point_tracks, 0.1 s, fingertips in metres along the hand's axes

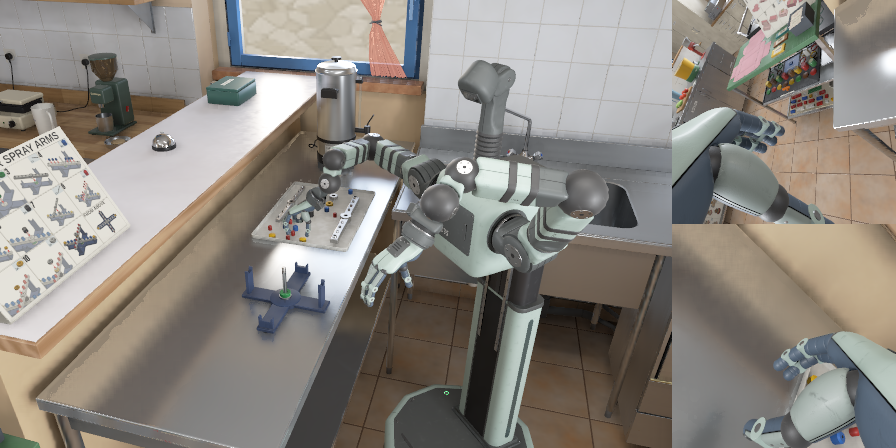R -123 26 1812, -4 93 35, -95 -15 27, 50, tips 12 8 105, 20 70 106, 6 71 105, -9 33 55. L 101 129 1106, 0 87 49, 90 -21 38, 81, tips 13 10 103, 18 -89 104, 3 -89 105, -11 -90 102. Base. Camera 1005, 0 -87 -49
0: (297.5, 195.6, 1.769)
1: (306.9, 232.7, 1.803)
2: (286.7, 229.4, 1.821)
3 thumb: (0.012, 0.008, 0.105)
4 index: (0.020, 0.070, 0.106)
5 middle: (0.006, 0.071, 0.105)
6 ring: (-0.009, 0.033, 0.055)
10: (389.0, 236.0, 1.047)
11: (408.2, 282.1, 1.125)
12: (363.7, 295.2, 1.087)
13 thumb: (0.013, 0.010, 0.103)
14 index: (0.018, -0.089, 0.104)
15 middle: (0.003, -0.089, 0.105)
16 ring: (-0.011, -0.090, 0.102)
base: (0.000, 0.000, 0.000)

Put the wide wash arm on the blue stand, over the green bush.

0: (298.8, 194.0, 1.779)
1: (308.3, 230.7, 1.814)
2: (288.0, 227.6, 1.832)
3 thumb: (0.013, 0.008, 0.105)
10: (389.4, 235.3, 1.048)
11: (408.4, 281.5, 1.126)
12: (364.0, 294.5, 1.088)
